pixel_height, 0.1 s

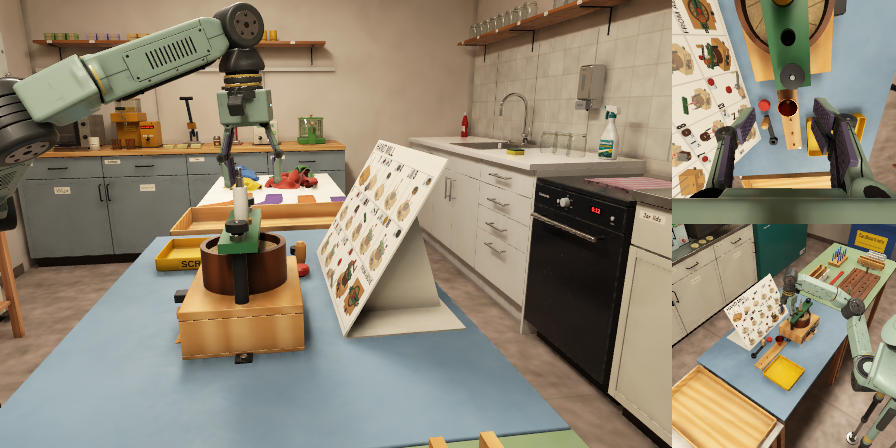R -149 116 818, 4 100 5, -100 4 2, 72. Base. Camera 337, 0 25 97, 100 1 0

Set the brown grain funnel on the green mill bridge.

R256191186497469501500 B500500500
